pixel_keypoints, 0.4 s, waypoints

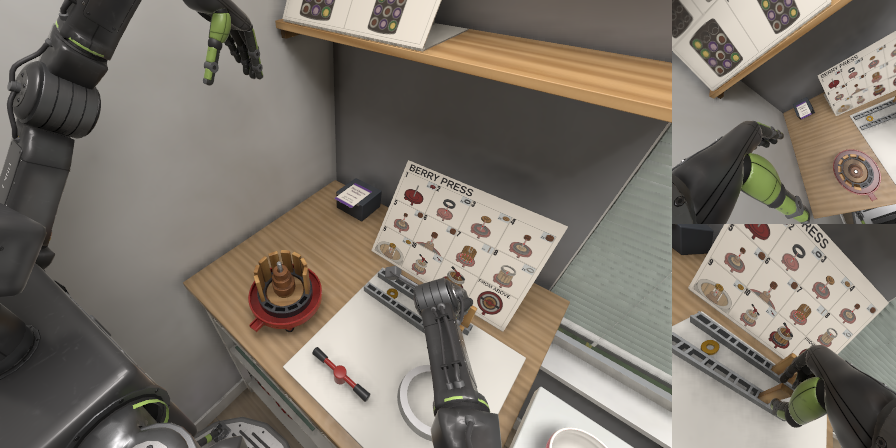R 238 211 776, 3 72 69, 66 -53 53, 14, tips 15 26 124, 15 67 126, 7 43 74, -10 40 66, -21 39 59. L -182 -268 594, -8 85 53, -50 42 -76, 96, tips 15 12 123, 21 -106 124, 4 -106 125, -13 -107 122, -28 -104 102. Base. Camera 1651, -2 -72 -69

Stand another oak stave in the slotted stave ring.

R610587500597637504602629496t500508500i501490500m500500500r500500500l500500500 L393156500373281500420273500 B500500500
